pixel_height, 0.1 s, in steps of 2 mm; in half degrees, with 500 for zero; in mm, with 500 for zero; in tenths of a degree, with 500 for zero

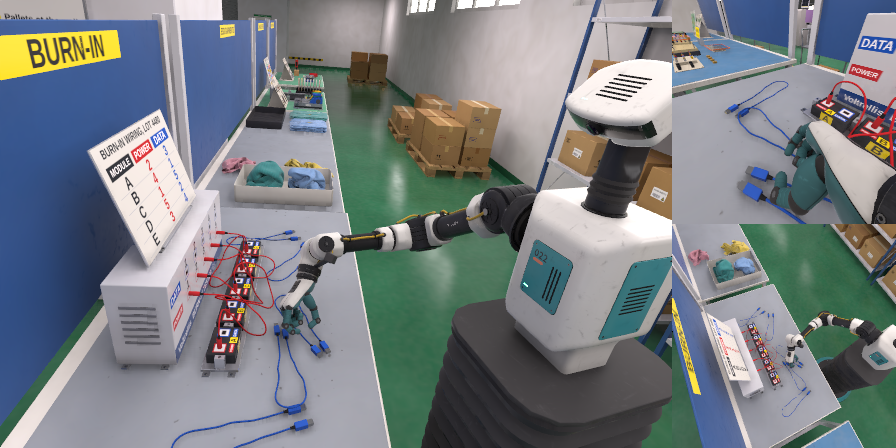R -25 728 819, 34 82 -46, -80 0 -59, 13, tips 17 27 107, 17 67 108, 7 43 74, -10 41 66, -21 39 59. Base. Camera 1619, 3 44 90, 100 -8 0

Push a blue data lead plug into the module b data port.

R306333442500501500499t500500500i500500500m500500500r500500499l500500500 B500500500
